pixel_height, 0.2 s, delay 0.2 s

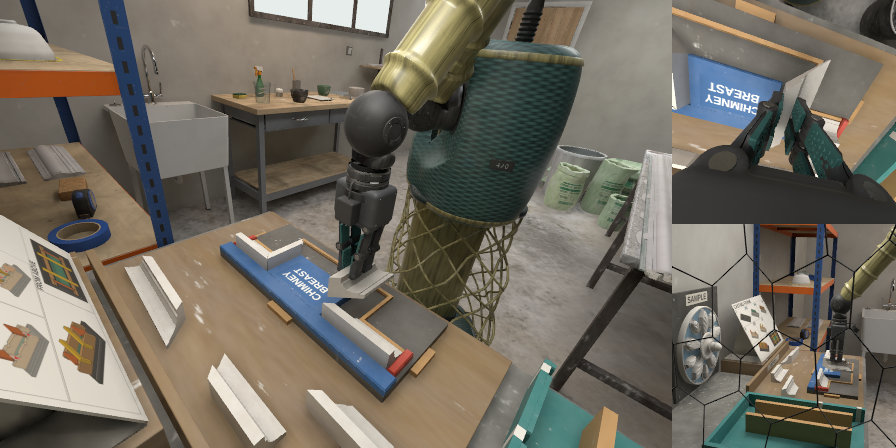R 61 314 428, 0 100 -1, 72 0 -69, 14. Camera 447, 4 49 87, 100 -8 0

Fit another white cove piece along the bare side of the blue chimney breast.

R351272110501500500486
